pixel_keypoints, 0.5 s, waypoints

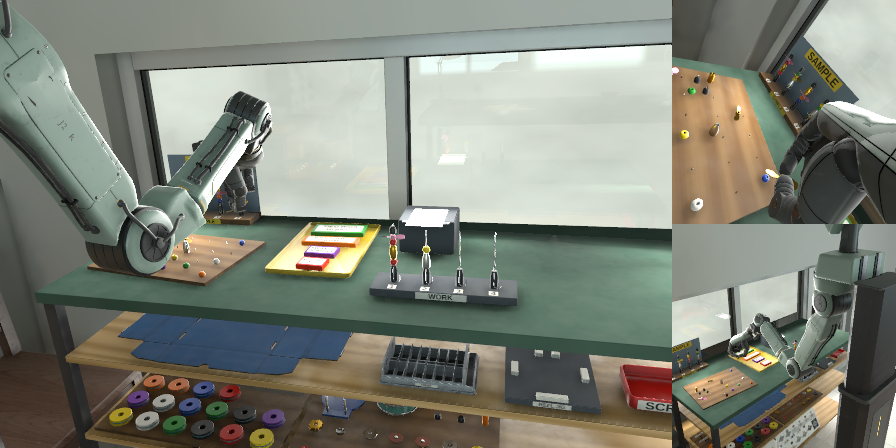R -217 -30 1233, 4 92 38, -35 -34 87, 0, tips 22 44 129, 25 66 131, 8 53 81, -14 50 72. Base. Camera 466, -6 -94 -32

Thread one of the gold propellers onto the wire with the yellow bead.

R439391442445477443444473445t500503499i501497498m500500501r500500500 B500500500
